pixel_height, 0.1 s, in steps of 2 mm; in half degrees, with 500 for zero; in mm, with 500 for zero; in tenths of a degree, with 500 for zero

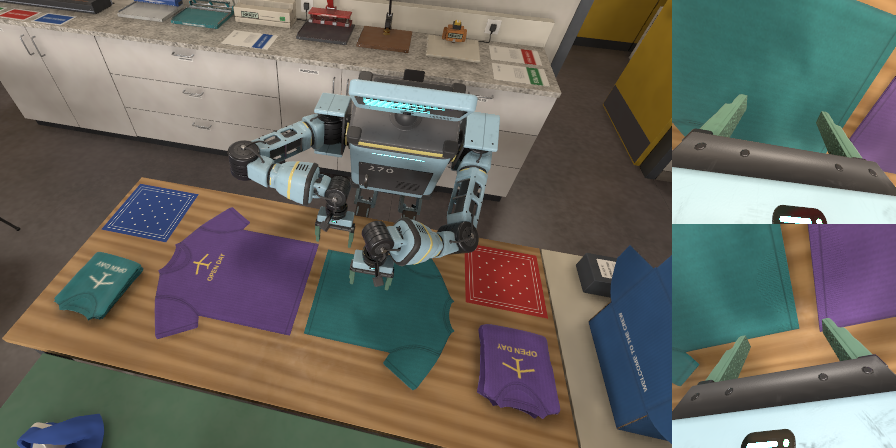R 28 972 802, -2 99 -10, -98 0 21, 99. L 136 954 624, 0 100 0, -98 0 18, 96. Base. Camera 1865, 3 74 67, 100 -4 0

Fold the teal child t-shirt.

R334240444499500500467 L375277453500494500467 B500500500
